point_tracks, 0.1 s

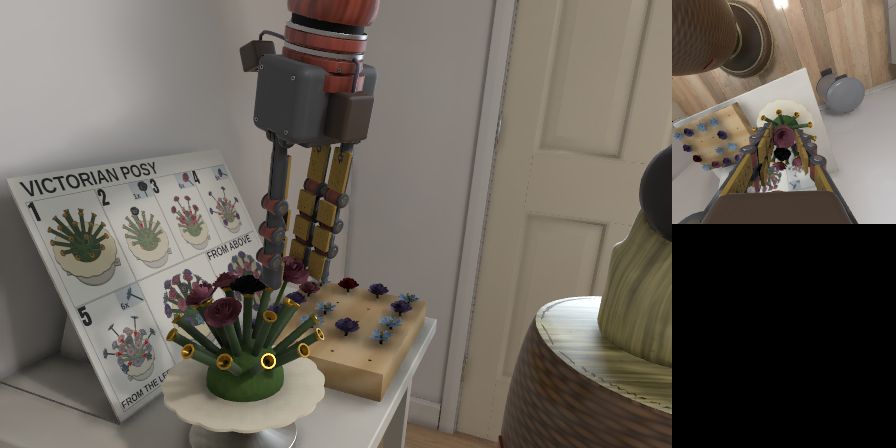R -40 32 494, -16 89 42, -66 21 -72, 35. Base. Camera 390, 7 -97 -25
0: (310.4, 132.0, 0.444)
1: (312.0, 250.2, 0.514)
2: (269.1, 265.5, 0.475)
base: (0.000, 0.000, 0.000)

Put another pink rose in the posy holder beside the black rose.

0: (302.9, 143.4, 0.448)
1: (305.2, 258.3, 0.518)
2: (265.4, 274.9, 0.481)
